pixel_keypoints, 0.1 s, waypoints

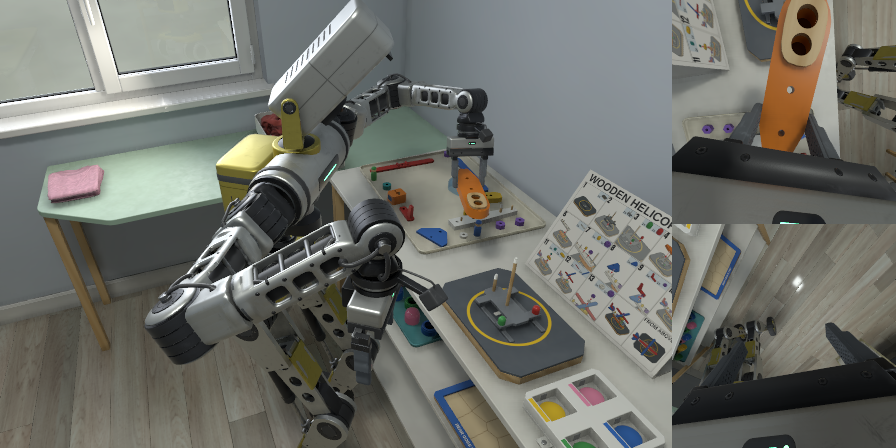R 59 178 757, 4 82 56, -34 54 -77, 110. L 347 -108 1344, 3 96 29, -100 3 4, 58. Base. Camera 917, -4 -82 -57

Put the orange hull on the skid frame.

R539586500 L636376480622447479648444481 B500500500
